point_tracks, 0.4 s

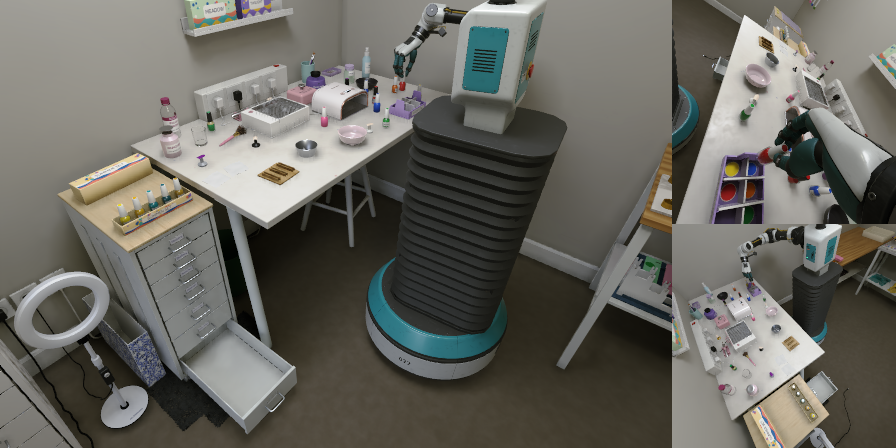R 275 -612 1647, -6 80 60, -89 24 -40, 9, tips 15 34 124, 24 59 125, 7 58 125, -10 43 56, -22 42 51. Base. Camera 1456, 1 -78 -62
0: (407.5, 41.0, 1.575)
1: (405.5, 72.2, 1.653)
2: (399.7, 72.8, 1.642)
3: (0.015, 0.034, 0.124)
4: (0.024, 0.059, 0.125)
5: (0.007, 0.058, 0.125)
6: (-0.010, 0.043, 0.056)
7: (-0.022, 0.042, 0.051)
base: (0.000, 0.000, 0.000)

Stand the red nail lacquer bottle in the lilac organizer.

0: (407.6, 40.8, 1.574)
1: (404.8, 72.2, 1.650)
2: (400.7, 72.6, 1.642)
3: (0.016, 0.051, 0.119)
4: (0.022, 0.050, 0.123)
5: (0.006, 0.051, 0.122)
7: (-0.021, 0.041, 0.051)
base: (-0.001, -0.013, -0.097)
